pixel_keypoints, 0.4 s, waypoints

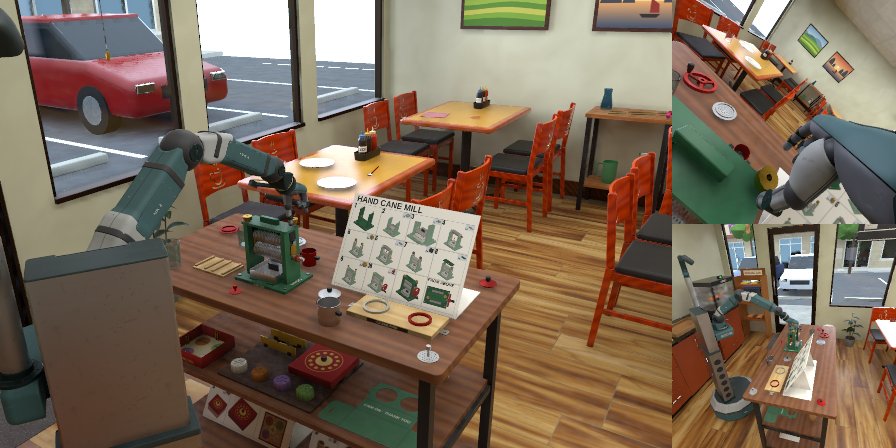R -117 -28 1897, 9 87 48, 51 -45 73, 47, tips 15 4 124, 15 89 125, 7 43 74. Base. Camera 878, -2 -93 -36

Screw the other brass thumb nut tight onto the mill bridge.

R454430511454487513464475509t500500500i500501500m500500500 B500500500
